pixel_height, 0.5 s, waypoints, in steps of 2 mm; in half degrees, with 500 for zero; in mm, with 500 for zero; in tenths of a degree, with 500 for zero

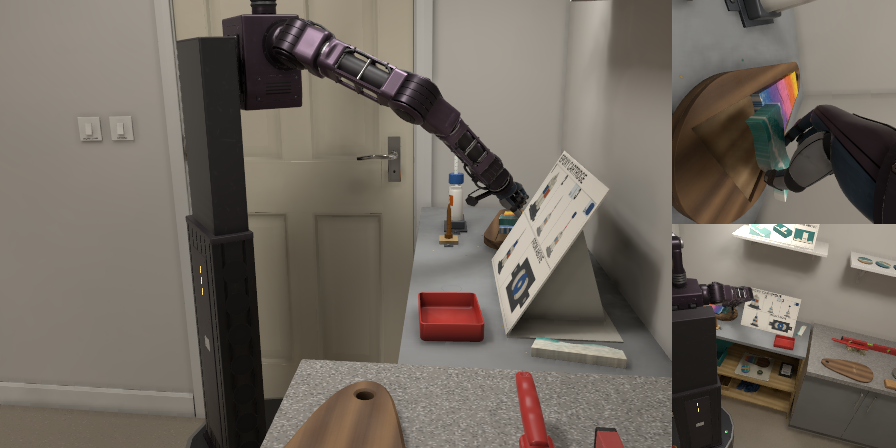R 461 406 1531, 61 79 -11, 19 0 98, 21, tips 12 16 105, 12 61 105, 6 38 53, -9 36 47, -18 35 42. Base. Camera 1330, -1 26 97, 100 3 0

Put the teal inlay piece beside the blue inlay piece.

R521224453500500500485t501514498i502486497m500500500r500500500l500500500 B500500500
